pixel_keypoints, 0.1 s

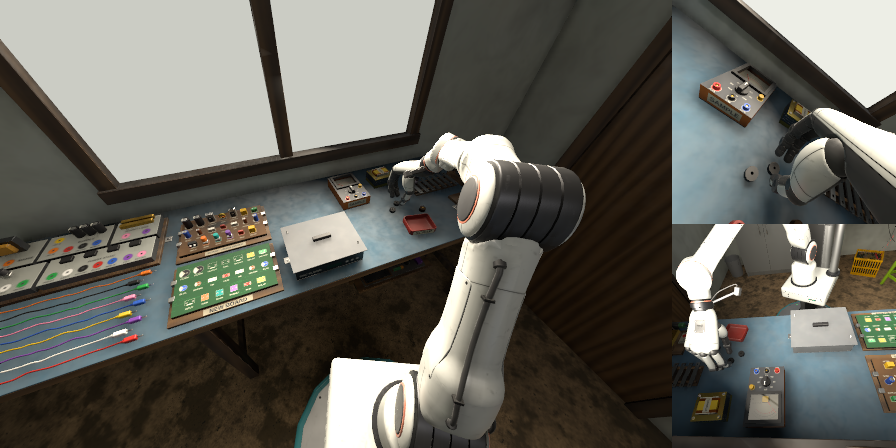R 252 -108 897, 0 69 72, -36 -67 65, 31, tips 22 41 176, 33 93 178, 9 92 178, -14 57 94, -30 55 85. Base. Head 4 45. Camera 606, 0 -70 -71

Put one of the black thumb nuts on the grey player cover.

R566424509563467508557456508t500499500i500500500m500500500r500500499l500500500 E500500
